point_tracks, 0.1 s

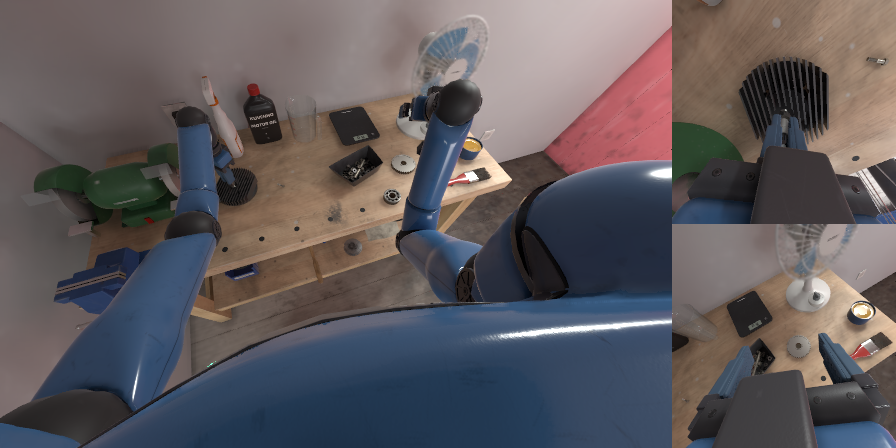R 230 -297 627, 6 -36 93, 100 7 -3, 94. L -371 -157 802, 0 48 88, 87 43 -23, 11. Camera 1585, 0 -48 -88
0: (435.8, 108.2, 0.516)
1: (399.1, 111.4, 0.629)
2: (441.9, 113.7, 0.625)
10: (210.9, 151.0, 0.697)
11: (230.6, 178.9, 0.799)
12: (223.8, 175.5, 0.806)

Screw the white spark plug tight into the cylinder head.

0: (435.7, 108.3, 0.516)
1: (399.1, 111.5, 0.630)
2: (441.8, 113.8, 0.626)
10: (211.3, 151.3, 0.698)
11: (229.0, 180.1, 0.798)
12: (226.1, 174.8, 0.809)
